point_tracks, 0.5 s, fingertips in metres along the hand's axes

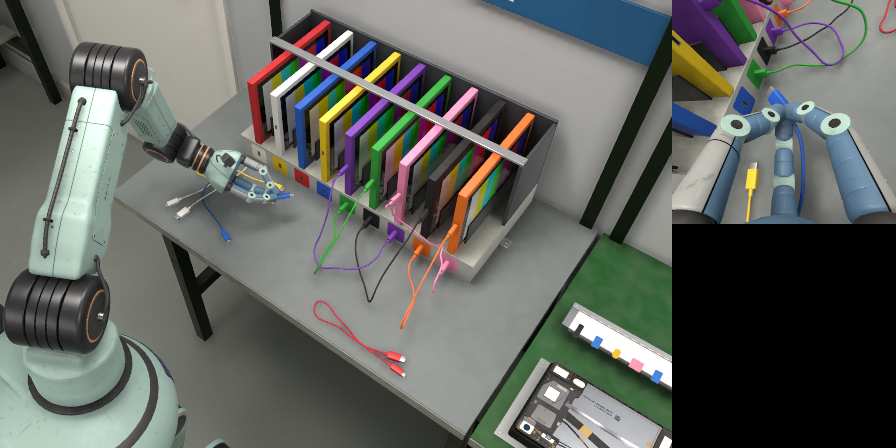R -139 -67 1471, 89 43 17, -46 84 28, 0, tips 0 -5 148, 7 4 148, -7 4 148. Base. Camera 1205, -1 -62 -79
0: (220.7, 167.5, 1.450)
1: (273.1, 188.1, 1.468)
2: (269.1, 196.0, 1.473)
3 thumb: (0.000, -0.005, 0.148)
4 index: (0.007, 0.004, 0.148)
5 middle: (-0.007, 0.004, 0.148)
base: (0.000, 0.000, 0.000)

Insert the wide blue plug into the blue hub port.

0: (223.4, 174.7, 1.447)
1: (278.6, 186.2, 1.467)
2: (276.0, 195.0, 1.467)
3 thumb: (0.000, 0.003, 0.144)
4 index: (-0.003, -0.001, 0.142)
5 middle: (0.003, -0.001, 0.142)
